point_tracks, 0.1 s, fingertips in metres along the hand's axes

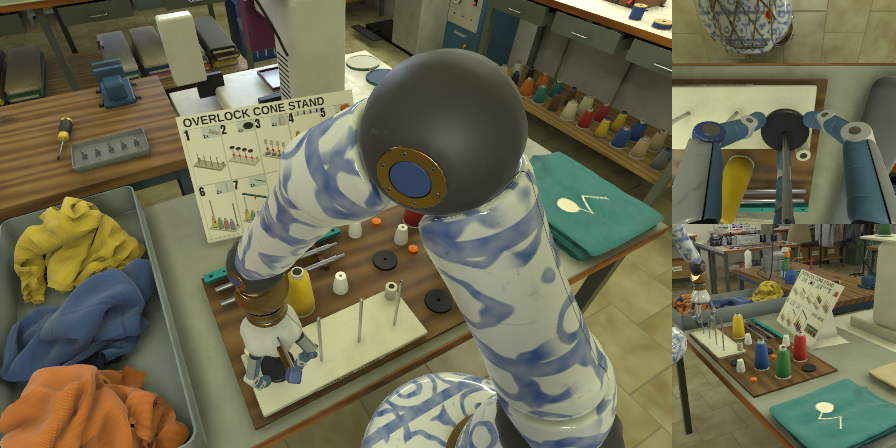R -96 232 682, 1 73 69, -100 -2 4, 51, tips 0 -32 147, 28 17 147, -31 18 146. Base. Camera 732, -1 -72 -70
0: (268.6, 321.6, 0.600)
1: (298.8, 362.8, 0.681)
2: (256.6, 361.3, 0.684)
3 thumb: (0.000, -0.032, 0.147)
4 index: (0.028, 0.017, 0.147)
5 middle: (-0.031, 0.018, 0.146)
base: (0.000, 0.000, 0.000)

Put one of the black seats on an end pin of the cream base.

0: (270.1, 325.8, 0.608)
1: (295.1, 365.8, 0.689)
2: (261.9, 364.5, 0.691)
3 thumb: (0.000, -0.026, 0.145)
4 index: (0.021, 0.012, 0.144)
5 middle: (-0.024, 0.014, 0.144)
